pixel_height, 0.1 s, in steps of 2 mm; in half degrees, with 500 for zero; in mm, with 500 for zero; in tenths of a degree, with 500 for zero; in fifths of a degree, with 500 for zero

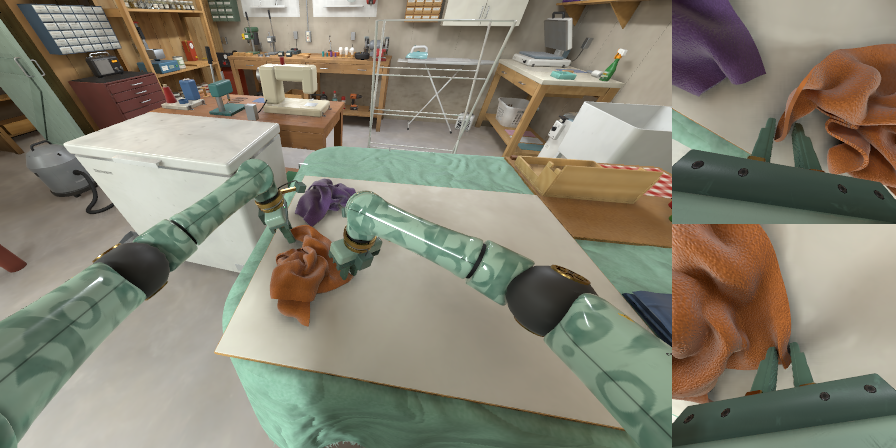R 32 484 354, -13 99 6, 87 8 49, 18. L -134 480 485, 25 97 5, 21 0 -98, 24. Base. Head 8 42. Camera 1300, 0 67 74, 100 0 0

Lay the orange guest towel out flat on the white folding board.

R348272407500500499499 L290234410500500500500 B500500500 E500500
